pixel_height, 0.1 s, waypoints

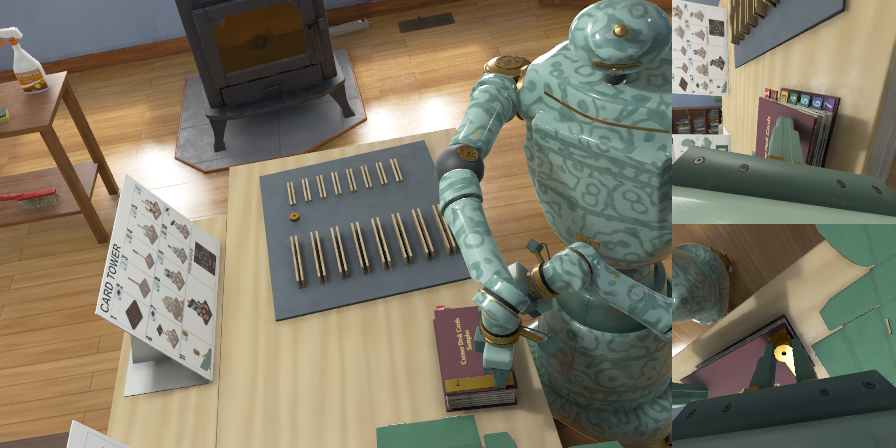R 115 1178 820, -1 100 0, -28 0 -96, 22. L 111 1184 985, -79 60 14, 59 80 -10, 0. Base. Camera 1257, -11 67 73, 99 16 0

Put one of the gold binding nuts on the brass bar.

R500374080500427500511 L485309070499501498501 B500500500
